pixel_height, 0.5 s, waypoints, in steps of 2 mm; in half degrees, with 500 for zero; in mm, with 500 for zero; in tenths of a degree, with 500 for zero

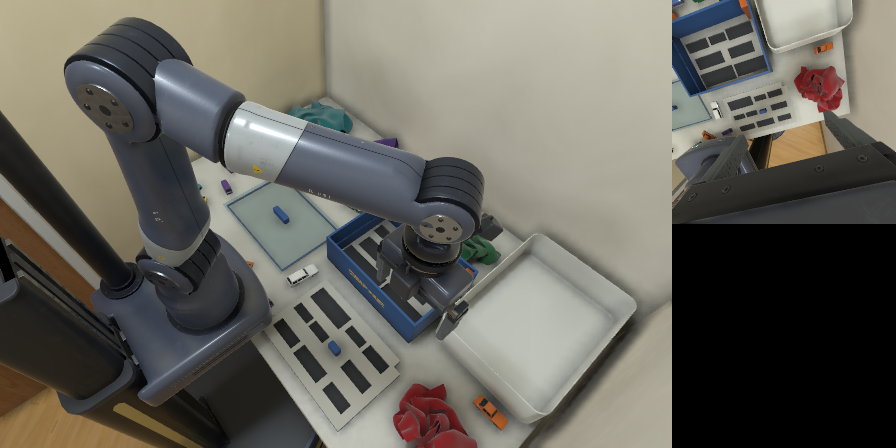R 109 528 259, 0 100 0, 64 0 -77, 110. Base. Camera 1690, 0 80 60, 100 1 0

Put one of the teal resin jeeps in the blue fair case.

R411300581500500500500 B513497495
